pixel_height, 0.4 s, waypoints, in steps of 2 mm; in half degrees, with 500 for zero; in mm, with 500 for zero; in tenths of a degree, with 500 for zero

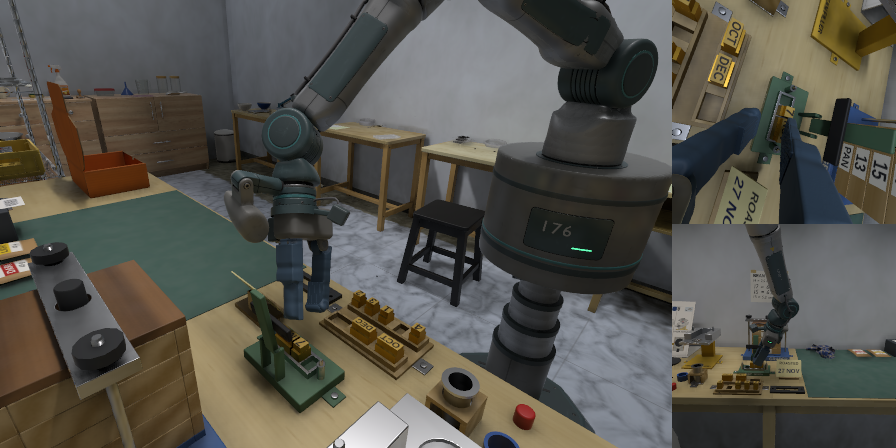R -47 319 419, 5 87 -50, -67 -34 -66, 31. Base. Camera 1157, 1 40 92, 100 -3 0

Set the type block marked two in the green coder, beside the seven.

R356283414501499499500 B500500500
